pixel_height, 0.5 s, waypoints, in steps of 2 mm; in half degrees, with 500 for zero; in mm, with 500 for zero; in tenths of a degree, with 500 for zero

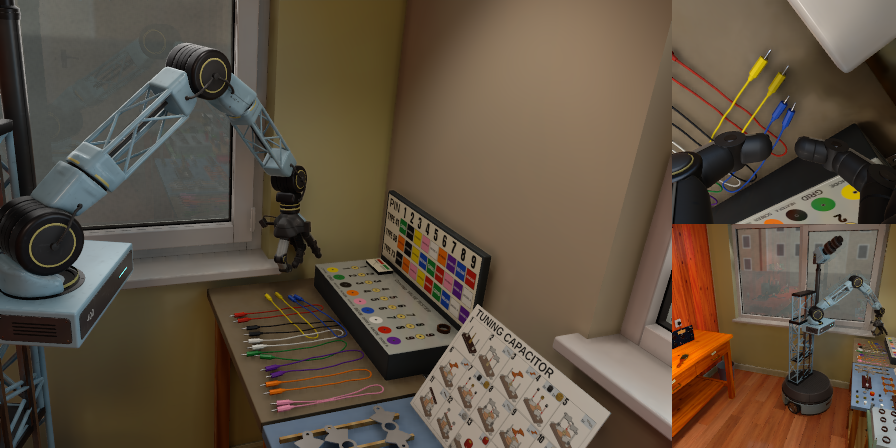R -73 771 1633, 9 99 -12, 41 7 91, 20, tips 0 -23 158, 30 125 157, 0 20 160, -30 125 157. Base. Camera 1631, 3 35 94, 100 -8 0

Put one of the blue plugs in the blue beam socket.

R291271426511593483501t500500500i500500500m500500500r500500500 B500500500
